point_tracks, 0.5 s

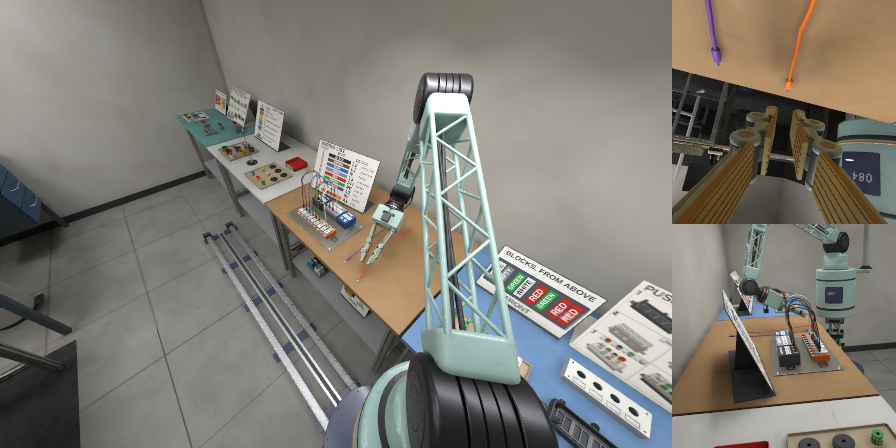R 135 149 967, -49 86 -15, 83 40 -39, 19. Base. Head -20 44. Camera 861, 0 -72 -70
0: (378.9, 233.4, 0.985)
1: (362.3, 255.4, 0.975)
2: (370.2, 259.5, 0.960)
base: (0.000, 0.000, 0.000)
head: (-0.351, 0.769)

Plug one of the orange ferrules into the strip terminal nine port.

0: (377.7, 236.0, 0.994)
1: (361.7, 258.2, 0.983)
2: (369.5, 262.2, 0.968)
